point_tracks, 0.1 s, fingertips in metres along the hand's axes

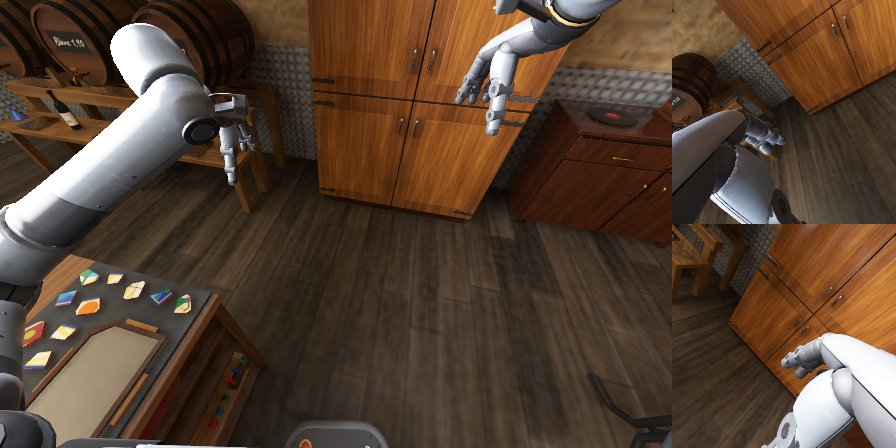R 241 -192 422, 0 68 74, 2 -74 68, 96, tips 17 -13 122, 29 106 123, 6 107 125, -18 107 121. L -195 -131 515, 0 68 74, -2 74 -68, 96, tips 17 13 122, 29 -106 123, 6 -107 125, -18 -107 121. Base. Head 1 47. Camera 1526, 0 -68 -74
0: (516.3, 18.1, 0.333)
1: (492.2, 125.5, 0.382)
2: (466.8, 95.8, 0.461)
3 thumb: (0.017, -0.013, 0.122)
4 index: (0.029, 0.106, 0.123)
5 middle: (0.006, 0.107, 0.125)
6 ring: (-0.018, 0.107, 0.121)
10: (220.5, 98.5, 0.427)
11: (231.7, 176.6, 0.476)
12: (247.5, 144.6, 0.554)
13 thumb: (0.017, 0.013, 0.122)
14 index: (0.029, -0.106, 0.123)
15 middle: (0.006, -0.107, 0.125)
16 ring: (-0.018, -0.107, 0.121)
base: (0.000, 0.000, 0.000)
head: (0.022, 0.827)

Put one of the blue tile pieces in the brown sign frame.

0: (515.0, 17.7, 0.333)
1: (491.2, 125.3, 0.382)
2: (465.9, 95.6, 0.460)
10: (219.4, 98.7, 0.427)
11: (230.8, 176.7, 0.476)
12: (246.7, 144.7, 0.554)
base: (0.058, 0.003, 0.122)
